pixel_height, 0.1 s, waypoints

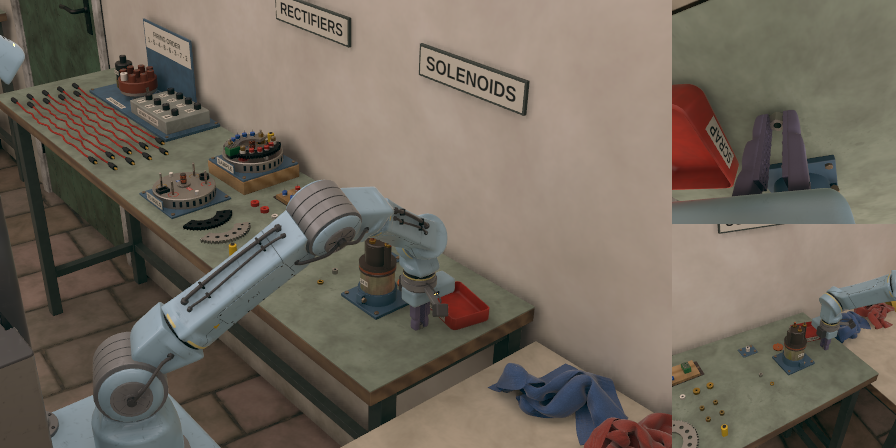R 150 1058 1519, 0 100 -1, -83 0 -56, 11. Camera 1080, 0 48 88, 100 1 0

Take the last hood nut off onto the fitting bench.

R416324015500501500496
